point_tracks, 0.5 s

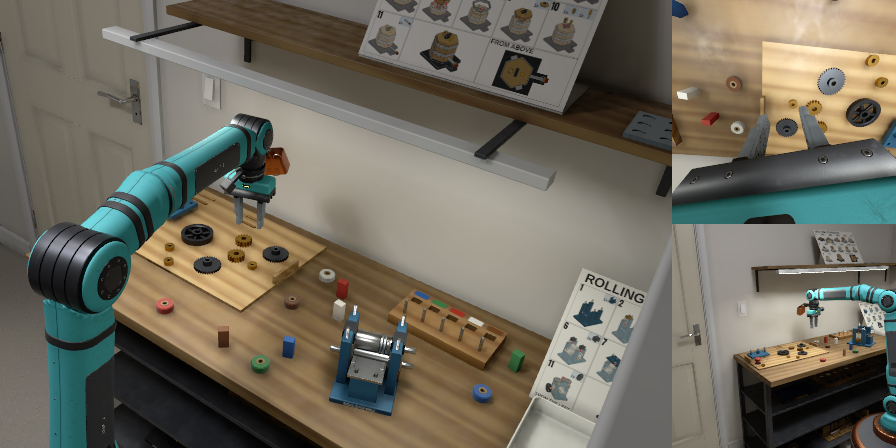R -207 -8 1527, -8 85 53, -96 -21 19, 42. Base. Camera 1014, 9 -84 -53
0: (249.1, 175.4, 1.464)
1: (260.8, 222.4, 1.521)
2: (236.8, 217.0, 1.533)
base: (0.000, 0.000, 0.000)

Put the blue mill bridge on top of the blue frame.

0: (210.8, 152.7, 1.580)
1: (222.4, 197.3, 1.637)
2: (200.6, 192.0, 1.650)
